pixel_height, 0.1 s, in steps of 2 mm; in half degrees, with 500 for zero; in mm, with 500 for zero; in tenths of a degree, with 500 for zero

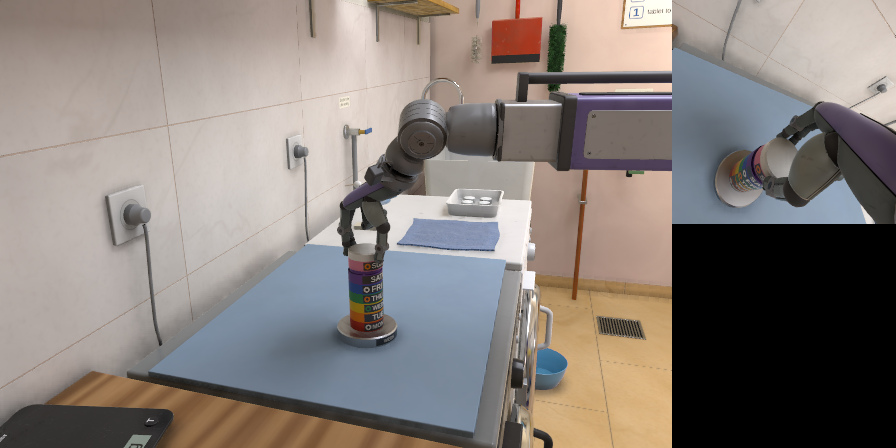R 33 295 838, 1 100 -1, -68 1 73, 48, tips 14 15 123, 24 76 123, 6 79 123, -8 29 64, -17 31 57. Base. Camera 1307, -1 28 96, 100 4 0

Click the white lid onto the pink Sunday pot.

R362250505500500500485t505544482i497473494m500478493r500500499l501500501 B500500500
